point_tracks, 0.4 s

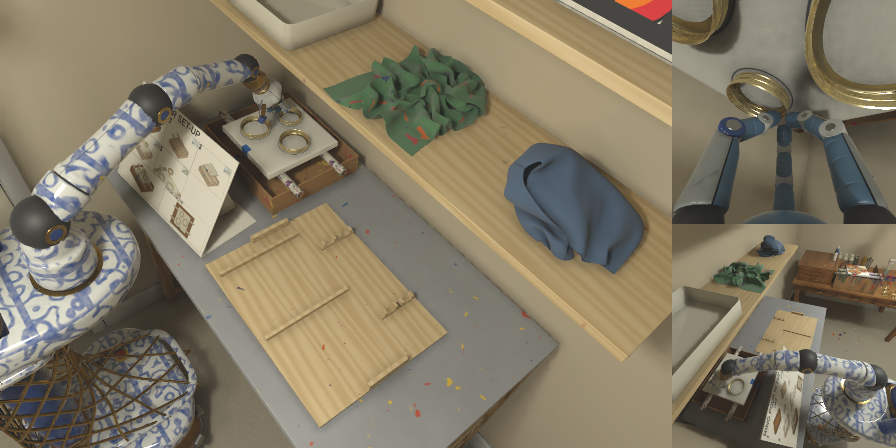R -173 -366 1642, 28 21 94, -78 -52 35, 6, tips 0 -13 147, 8 6 146, -9 6 145. Base. Camera 1185, 8 -63 -78
0: (264.3, 89.2, 1.530)
1: (282.9, 108.3, 1.637)
2: (276.7, 104.5, 1.647)
3: (0.000, -0.013, 0.147)
4: (0.008, 0.006, 0.146)
5: (-0.009, 0.006, 0.145)
base: (0.000, 0.000, 0.000)

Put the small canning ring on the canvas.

0: (264.3, 88.7, 1.528)
1: (284.3, 108.5, 1.634)
2: (275.5, 103.3, 1.647)
3: (0.000, -0.016, 0.147)
4: (0.014, 0.008, 0.147)
5: (-0.014, 0.009, 0.146)
